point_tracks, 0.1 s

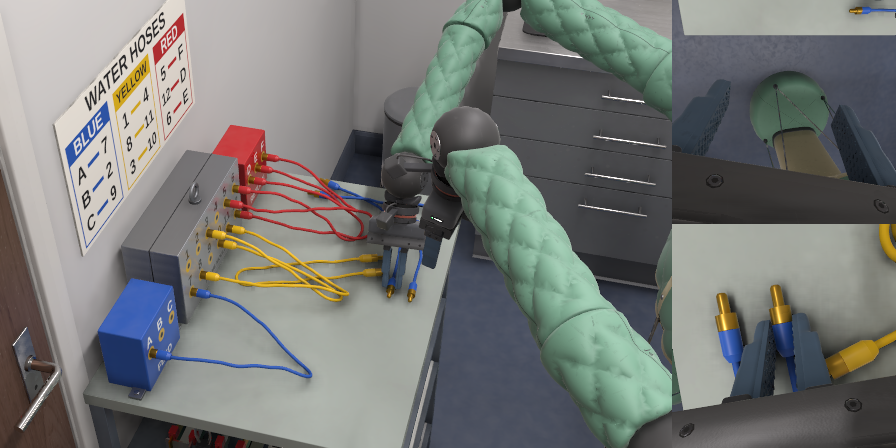R 109 111 1800, -10 97 20, -98 -13 15, 15. L 155 21 1363, -5 62 78, 45 -69 57, 78. Base. Camera 1238, 1 -78 -63
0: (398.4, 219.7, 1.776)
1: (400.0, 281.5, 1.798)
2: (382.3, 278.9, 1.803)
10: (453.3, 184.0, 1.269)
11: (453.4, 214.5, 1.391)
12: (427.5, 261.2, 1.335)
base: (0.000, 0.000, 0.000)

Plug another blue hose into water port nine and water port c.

0: (398.6, 219.6, 1.776)
1: (396.4, 280.8, 1.799)
2: (386.2, 279.3, 1.802)
10: (453.5, 184.0, 1.268)
11: (453.5, 214.5, 1.391)
12: (427.6, 261.2, 1.334)
